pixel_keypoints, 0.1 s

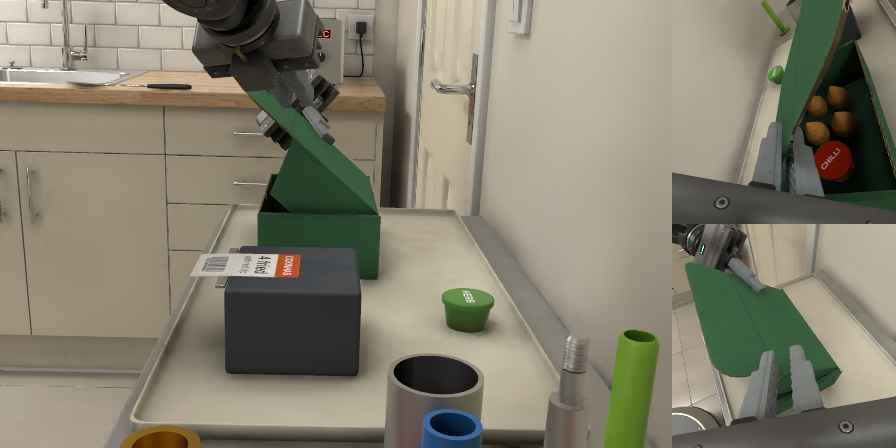R -43 -136 802, 30 37 88, 95 -2 -32, 13. L -19 -109 996, 37 57 -74, -69 70 20, 6. Base. Camera 1147, 3 -96 -27

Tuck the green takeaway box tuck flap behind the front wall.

R433149552448265542469279541 L454314501478384500490367501 B500500500
